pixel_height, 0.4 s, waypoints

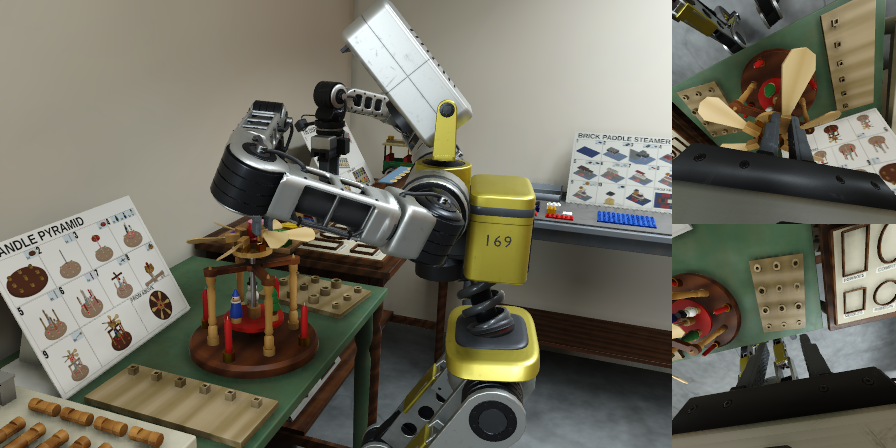R -10 350 1469, 0 100 0, 38 0 92, 44. L -132 359 1152, -7 99 11, -84 0 -54, 13. Base. Camera 642, 1 29 96, 100 -2 0

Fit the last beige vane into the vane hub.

R328184291500500500500 L263219287500484500487 B500500500
